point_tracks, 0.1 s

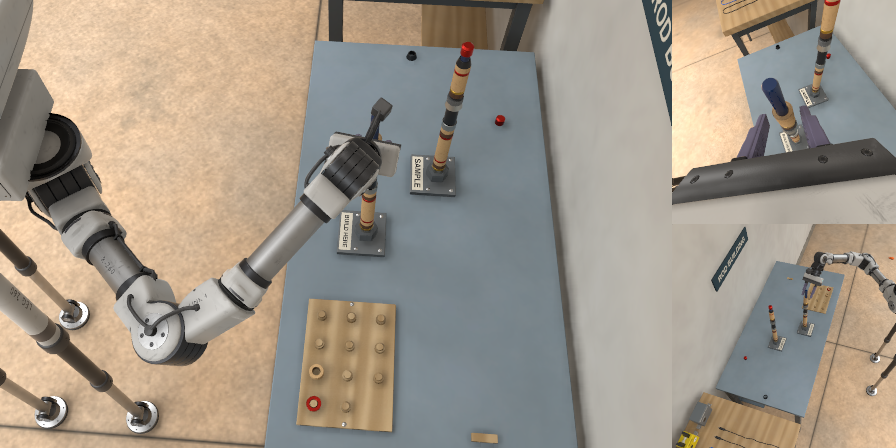R 64 -141 1118, 19 -29 94, 97 21 -13, 44. Base. Camera 1267, 0 -49 -87
0: (360.6, 155.8, 1.006)
1: (353.8, 139.2, 1.123)
2: (389.0, 146.4, 1.114)
base: (0.000, 0.000, 0.000)

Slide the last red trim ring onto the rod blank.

0: (356.2, 167.7, 0.983)
1: (350.8, 149.5, 1.099)
2: (386.6, 157.5, 1.090)
